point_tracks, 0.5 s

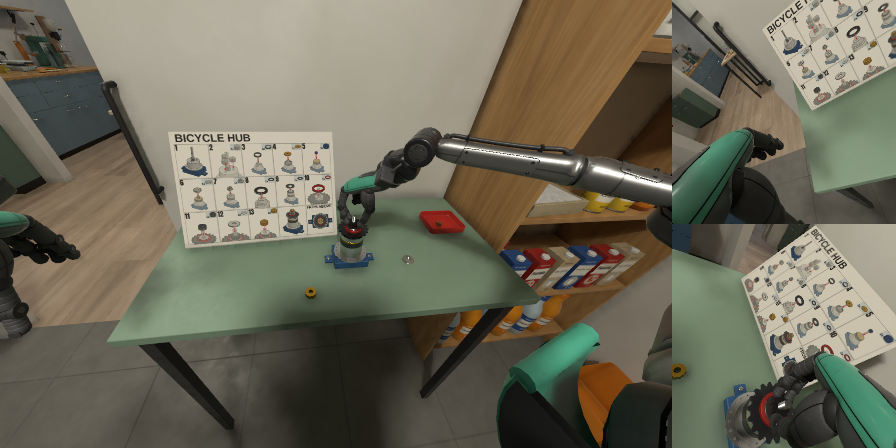R 44 -9 533, -5 80 60, -81 -39 44, 17, tips 14 31 124, 24 62 125, 6 64 125, -10 43 56, -22 41 50. L -368 76 283, -6 79 60, 41 57 -71, 96, tips 15 12 123, 21 -106 124, 4 -106 125, -13 -107 122, -28 -104 102. Base. Camera 448, 6 -79 -61
0: (359.5, 172.3, 0.461)
1: (360.1, 222.3, 0.525)
2: (347.0, 216.4, 0.541)
3: (0.014, 0.031, 0.124)
4: (0.024, 0.062, 0.125)
5: (0.006, 0.064, 0.125)
6: (-0.010, 0.043, 0.056)
7: (-0.022, 0.041, 0.050)
10: (-48.4, 202.8, 0.211)
11: (16.6, 324.3, 0.242)
12: (64.7, 252.8, 0.324)
13: (0.015, 0.012, 0.123)
14: (0.021, -0.106, 0.124)
15: (0.004, -0.106, 0.125)
16: (-0.013, -0.107, 0.122)
17: (-0.028, -0.104, 0.102)
base: (0.000, 0.000, 0.000)

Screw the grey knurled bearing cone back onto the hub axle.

0: (358.3, 172.7, 0.460)
1: (352.6, 222.4, 0.524)
2: (352.6, 217.0, 0.542)
3: (0.018, 0.050, 0.118)
4: (0.022, 0.051, 0.121)
5: (0.005, 0.053, 0.120)
6: (-0.010, 0.042, 0.056)
7: (-0.021, 0.041, 0.051)
10: (-49.4, 202.8, 0.210)
11: (16.0, 324.6, 0.242)
12: (64.3, 252.8, 0.324)
